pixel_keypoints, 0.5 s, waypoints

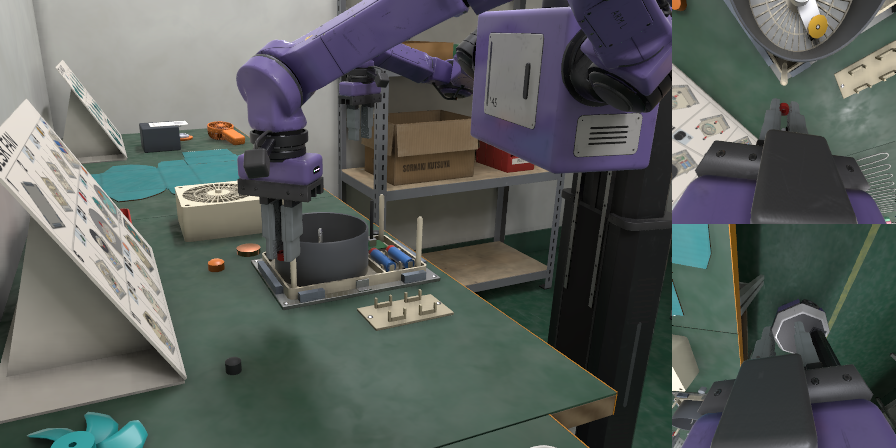R 58 -215 1384, 1 95 32, 75 -22 63, 31. L -68 31 743, 0 94 33, 93 12 -35, 14. Base. Camera 1163, -1 -95 -32

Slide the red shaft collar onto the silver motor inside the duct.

R523288500515367500530363500 L464338570473470570460468563
